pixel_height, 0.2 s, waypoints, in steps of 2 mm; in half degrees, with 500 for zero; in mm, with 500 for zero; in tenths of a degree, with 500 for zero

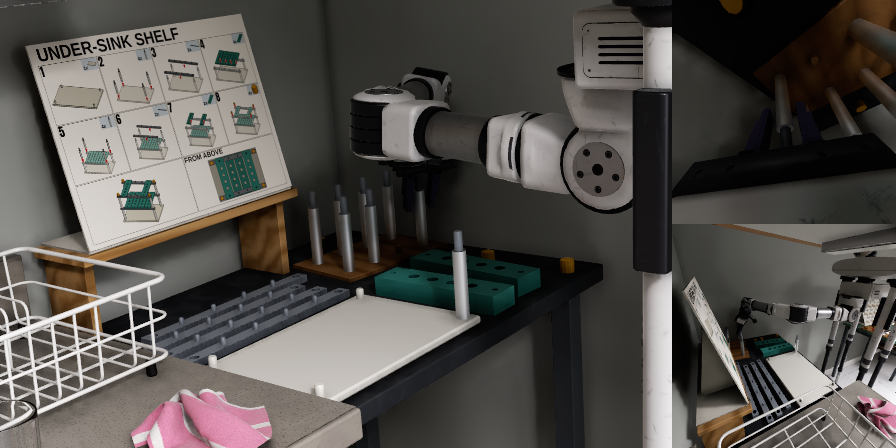R 108 460 1876, -11 94 32, -95 0 -32, 33. Base. Camera 1406, -2 25 97, 100 9 0

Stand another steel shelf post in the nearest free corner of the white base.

R418204470500500500500
